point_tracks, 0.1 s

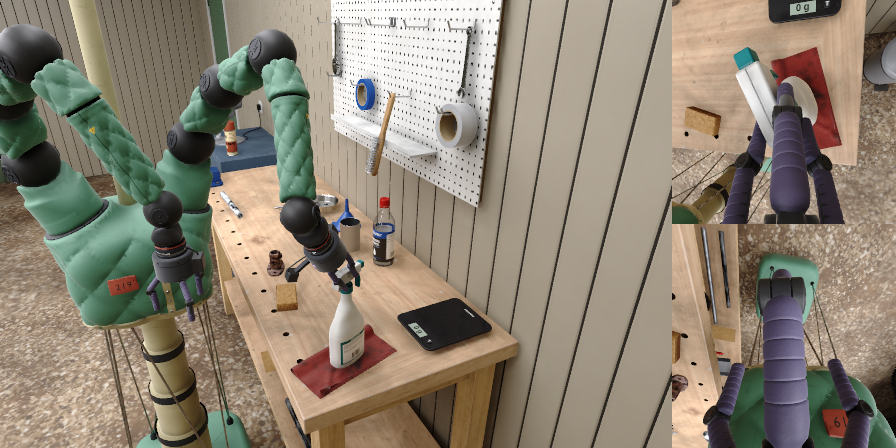R -345 190 1032, 3 90 43, -43 40 -81, 102. L 22 128 1074, 38 59 71, 73 28 -63, 36. Camera 832, -3 -90 -43
0: (173.2, 260.9, 0.980)
1: (200.7, 292.6, 1.082)
2: (163.1, 322.3, 0.983)
10: (324.1, 249.2, 0.989)
11: (353.4, 281.5, 1.056)
12: (335.9, 273.1, 1.091)

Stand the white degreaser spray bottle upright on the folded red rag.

0: (173.1, 260.8, 0.980)
1: (200.5, 292.5, 1.082)
2: (162.9, 322.2, 0.983)
10: (324.0, 251.3, 0.990)
11: (347.6, 280.5, 1.069)
12: (341.1, 277.5, 1.082)
